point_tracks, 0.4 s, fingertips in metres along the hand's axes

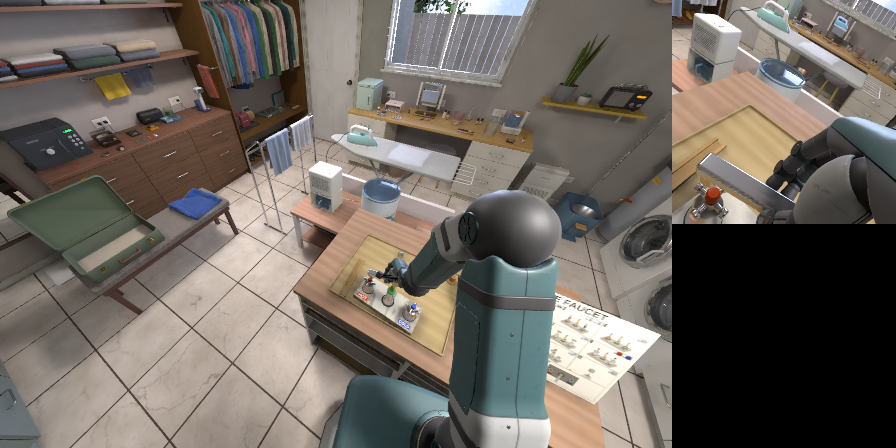R 192 198 834, -26 60 76, 38 -66 65, 16, tips 15 32 124, 24 62 125, 6 62 125. Base. Camera 941, 0 -70 -71
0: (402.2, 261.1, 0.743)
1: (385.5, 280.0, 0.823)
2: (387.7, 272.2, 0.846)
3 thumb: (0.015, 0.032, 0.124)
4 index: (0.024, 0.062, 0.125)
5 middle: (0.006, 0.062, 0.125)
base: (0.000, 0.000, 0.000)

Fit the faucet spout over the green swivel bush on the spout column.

0: (400.3, 261.8, 0.746)
1: (384.1, 279.0, 0.830)
2: (385.4, 274.5, 0.844)
3 thumb: (0.017, 0.052, 0.116)
4 index: (0.022, 0.050, 0.121)
5 middle: (0.006, 0.052, 0.121)
